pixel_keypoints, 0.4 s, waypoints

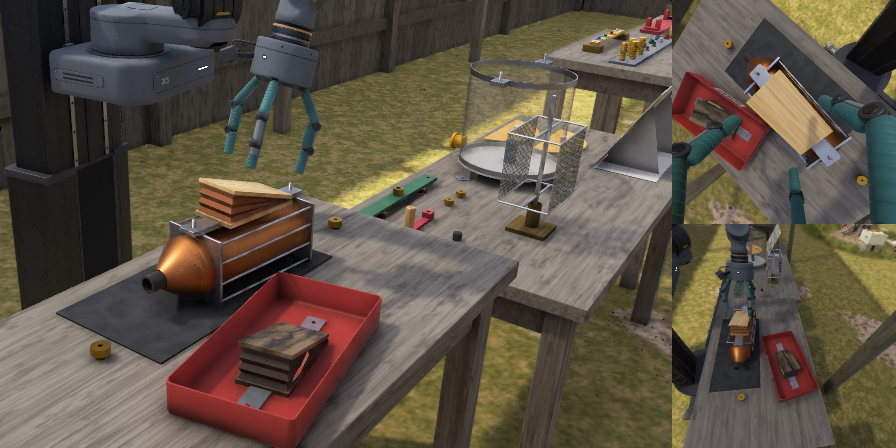R -125 -97 1281, -25 95 16, -79 -30 54, 126. Base. Camera 638, 6 -91 -40

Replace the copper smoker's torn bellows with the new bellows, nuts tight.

R434289483440411493393387474 B500500500
